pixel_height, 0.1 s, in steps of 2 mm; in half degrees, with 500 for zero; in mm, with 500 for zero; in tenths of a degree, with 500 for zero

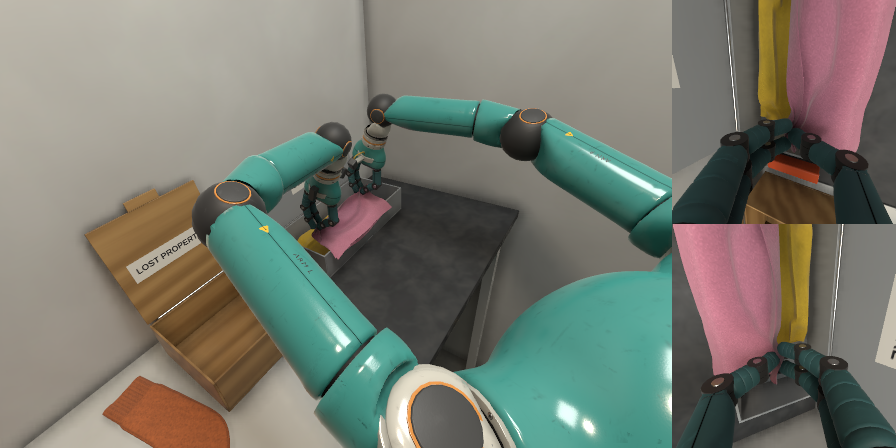R 13 471 833, -28 94 22, -74 -35 57, 0, tips 0 -13 145, 12 1 146, -12 1 146. L -100 473 688, -28 94 21, 74 35 -57, 0, tips 0 13 144, 12 1 145, -12 1 145. Base. Camera 1392, -6 57 82, 99 11 0

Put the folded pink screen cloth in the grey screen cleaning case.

R353196442506500507500t500513495i500491495m500489494 L311230441506500507500t500489495i500508496m500508496
